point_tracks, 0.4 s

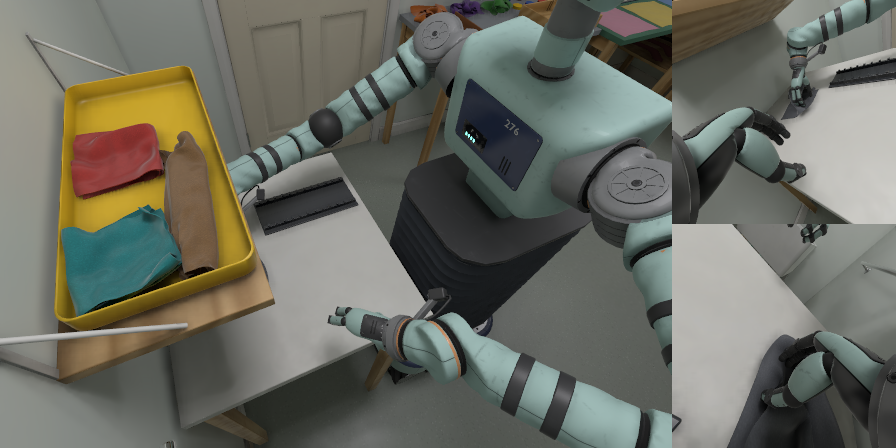R -198 96 789, -2 59 81, 34 76 -55, 45, tips 13 11 104, 17 68 105, 3 68 105. L 35 177 613, -13 29 95, 96 27 5, 40, tips 13 -13 105, 18 -66 105, 3 -66 106. Base. Camera 709, 3 -59 -80
0: (239.7, 235.2, 0.692)
1: (247.8, 252.7, 0.807)
2: (253.3, 275.7, 0.771)
3: (0.013, 0.011, 0.104)
4: (0.017, 0.068, 0.105)
5: (0.003, 0.068, 0.105)
10: (368.6, 318.8, 0.500)
11: (369.8, 324.4, 0.615)
12: (338.1, 315.9, 0.612)
13: (0.013, -0.013, 0.105)
14: (0.018, -0.066, 0.105)
15: (0.003, -0.066, 0.106)
base: (0.000, 0.000, 0.000)

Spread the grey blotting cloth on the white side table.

0: (249.5, 245.7, 0.680)
1: (255.7, 261.8, 0.794)
2: (263.5, 285.7, 0.759)
3: (0.012, 0.011, 0.105)
4: (0.018, 0.068, 0.105)
5: (0.003, 0.071, 0.106)
10: (368.4, 319.0, 0.500)
11: (369.6, 324.5, 0.615)
12: (337.9, 316.0, 0.612)
15: (0.003, -0.066, 0.105)
